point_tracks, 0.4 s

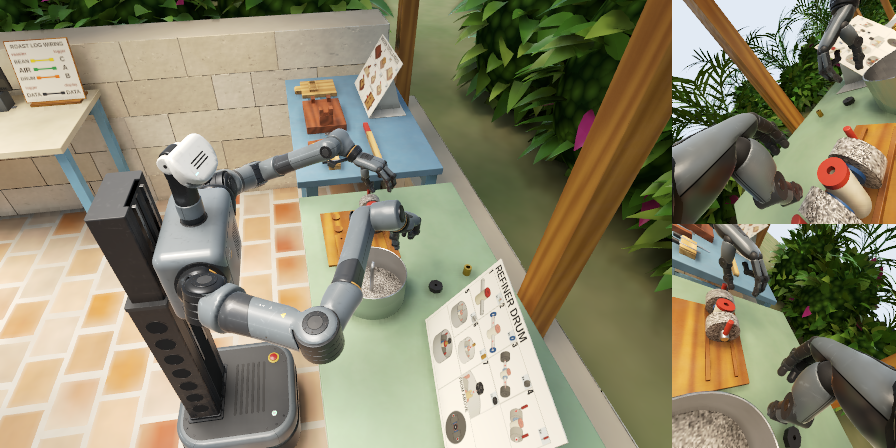R 196 46 1227, 8 71 70, 60 -60 53, 39, tips 17 19 124, 26 74 125, 6 75 125, -13 40 66. L 157 -125 1439, 39 81 44, -80 6 60, 53, tips 17 -12 123, 27 -81 125, 6 -82 124, -13 -40 67. Base. Camera 1011, -2 -74 -67
0: (402.3, 209.0, 1.143)
1: (395.8, 244.9, 1.211)
2: (406.1, 232.5, 1.243)
3: (0.017, 0.019, 0.124)
4: (0.026, 0.074, 0.125)
5: (0.006, 0.075, 0.125)
6: (-0.013, 0.040, 0.066)
10: (367.8, 156.6, 1.386)
11: (371.1, 188.1, 1.461)
12: (389.2, 185.8, 1.417)
13: (0.017, -0.012, 0.123)
14: (0.027, -0.081, 0.125)
15: (0.006, -0.082, 0.124)
16: (-0.013, -0.040, 0.067)
base: (0.000, 0.000, 0.000)

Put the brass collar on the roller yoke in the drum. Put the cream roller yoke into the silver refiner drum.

0: (429.3, 216.9, 1.165)
1: (422.5, 250.3, 1.239)
2: (433.3, 237.6, 1.266)
3: (0.017, 0.018, 0.124)
4: (0.027, 0.075, 0.125)
10: (369.1, 160.7, 1.362)
11: (365.8, 191.9, 1.444)
12: (388.6, 189.5, 1.415)
13: (0.017, -0.008, 0.123)
14: (0.027, -0.085, 0.124)
15: (0.006, -0.086, 0.124)
16: (-0.013, -0.040, 0.066)
